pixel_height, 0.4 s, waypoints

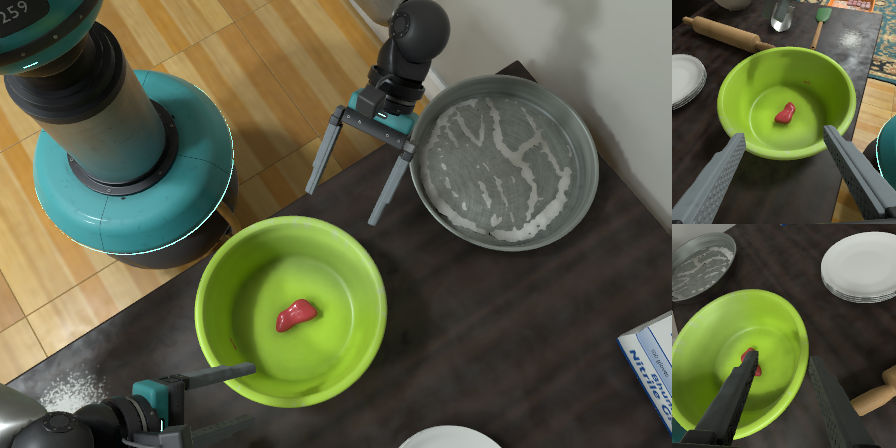R -96 757 12, 66 71 22, -1 31 -95, 52. L 25 742 257, -35 66 -66, -89 -1 46, 80. Camera 937, 2 96 29, 100 -2 0

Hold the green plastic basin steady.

R253403146494511509500 L296297147513529490484
